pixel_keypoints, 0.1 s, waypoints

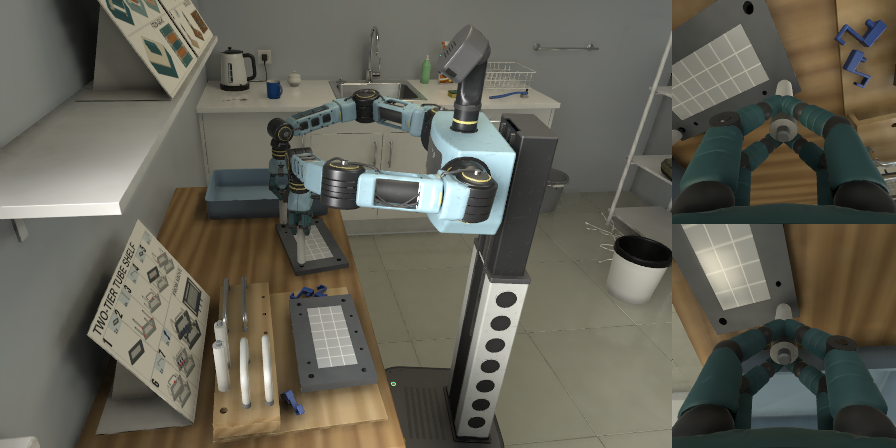R -179 -101 1617, -2 87 50, -100 2 -9, 0, tips 19 -4 130, 19 5 131, -19 5 130, -19 -5 130. L -102 19 1408, -2 86 50, -13 50 -86, 0, tips 19 3 130, 19 -6 131, -19 -5 130, -19 5 130. Base. Camera 859, 2 -87 -49

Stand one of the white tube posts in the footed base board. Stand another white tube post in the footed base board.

R445405500451455500442455500t500527482i500461466m500461466r500539466 L464454503463512502465507502t500473480i500539466m500538467r500463468 B500499500
